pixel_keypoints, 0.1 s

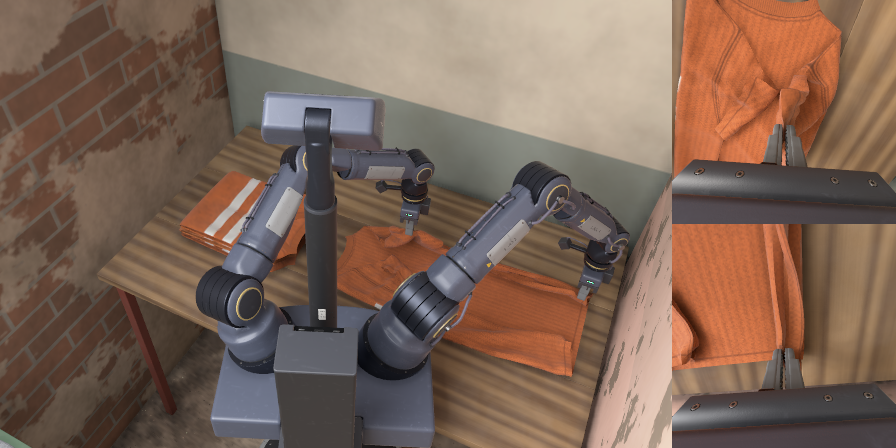R 646 182 1627, 0 71 70, 46 -62 63, 3. L 202 14 1706, 0 71 71, 26 -68 68, 4. Base. Camera 1340, 0 -70 -71

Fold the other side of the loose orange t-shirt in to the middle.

R764562495749611497750605493 L581459499578504498577510501 B496503512
